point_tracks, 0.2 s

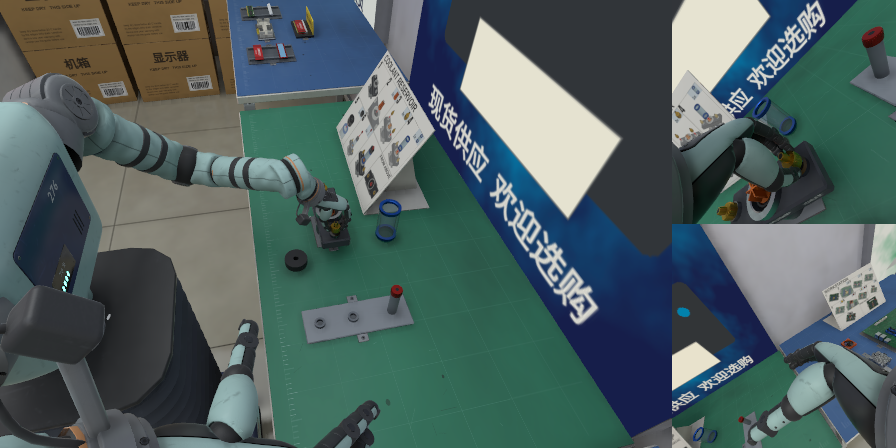R -21 104 274, 26 -29 92, 81 58 -5, 81, tips 13 -10 103, 18 89 104, 3 90 105. L -3 6 950, -3 67 74, -92 26 -27, 16, tips 13 -26 104, 20 -55 105, 6 -53 104. Base. Camera 801, 3 -67 -74
0: (208.6, 561.3, 0.163)
1: (245.7, 330.9, 0.276)
2: (364.9, 418.5, 0.271)
3: (0.013, -0.010, 0.103)
4: (0.018, 0.089, 0.104)
5: (0.003, 0.090, 0.105)
10: (335.0, 188.3, 0.861)
11: (326.6, 227.3, 0.945)
12: (340.5, 223.3, 0.955)
13: (0.013, -0.026, 0.104)
14: (0.020, -0.055, 0.105)
15: (0.006, -0.053, 0.104)
base: (0.000, 0.000, 0.000)

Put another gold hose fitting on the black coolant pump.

0: (208.6, 561.0, 0.163)
1: (245.7, 330.8, 0.276)
2: (364.9, 418.4, 0.271)
10: (334.8, 189.9, 0.864)
11: (329.3, 227.9, 0.950)
12: (337.5, 225.6, 0.956)
13: (0.015, -0.040, 0.100)
14: (0.019, -0.046, 0.103)
15: (0.005, -0.049, 0.103)
